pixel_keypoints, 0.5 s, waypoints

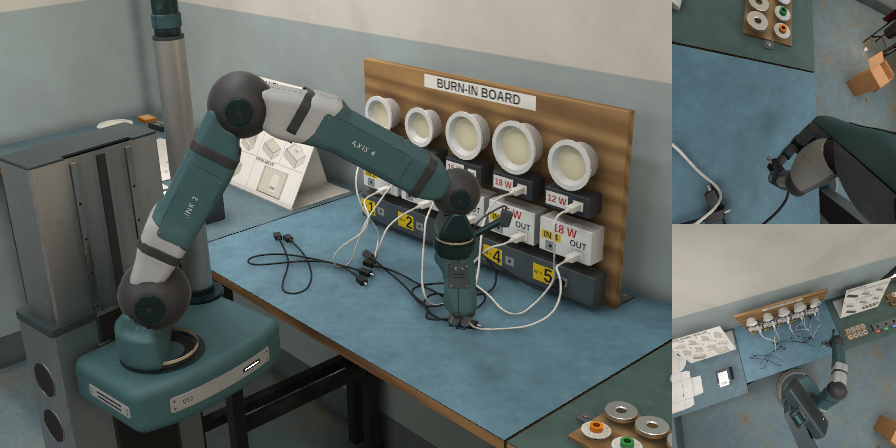R 206 155 1504, 3 51 86, -2 86 -51, 3, tips 15 34 124, 16 59 126, 6 45 63. Base. Camera 802, -5 -92 -38

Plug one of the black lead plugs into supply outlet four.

R636581506619643495628652498t502518494i502483494m500500500 B500500500
